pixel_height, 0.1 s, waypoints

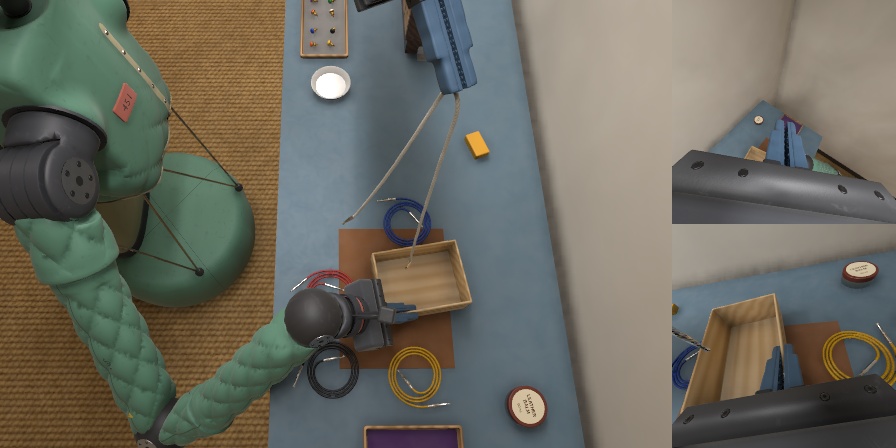R 136 872 154, 80 59 14, 17 0 -99, 4. L 100 332 252, 34 55 -76, -91 0 -41, 3. Camera 924, 1 94 35, 100 -1 0

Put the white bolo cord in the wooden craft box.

R408311053500501500496 L504103591501495499501
